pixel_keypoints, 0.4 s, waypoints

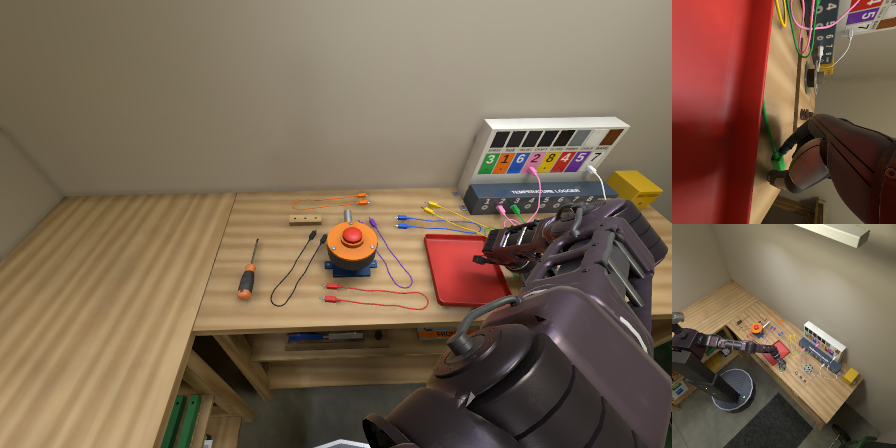R 509 169 697, 39 91 16, 82 -42 40, 13, tips 12 21 104, 13 57 105, 5 37 62, -8 33 55, -18 33 50. Base. Head -37 46. Camera 631, 0 -69 -72

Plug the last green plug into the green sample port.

R688535499698603502703595498t500505500i500496500m500500500r500500499l500500500 B500500500
